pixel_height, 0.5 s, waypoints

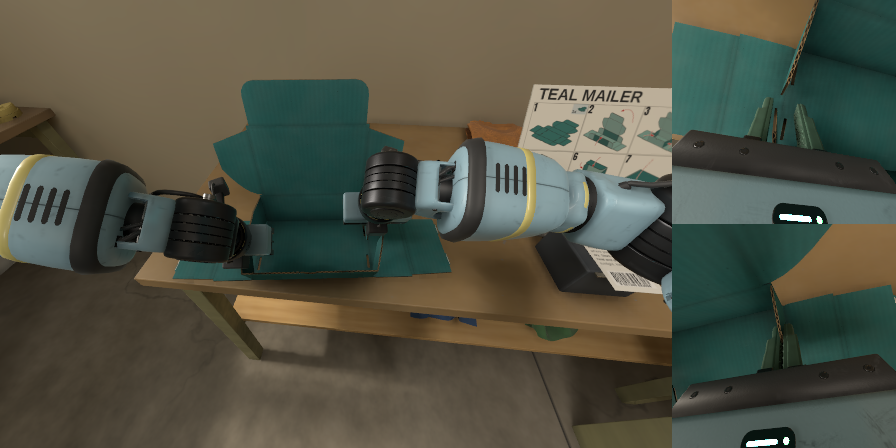R 67 383 357, -1 86 52, 100 0 2, 2. L -165 405 305, -2 85 53, 100 0 3, 29. Base. Head 0 48. Camera 437, 0 74 67, 100 0 0

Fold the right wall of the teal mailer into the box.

R367219053501500500498 L259236027501500500471 B500500500
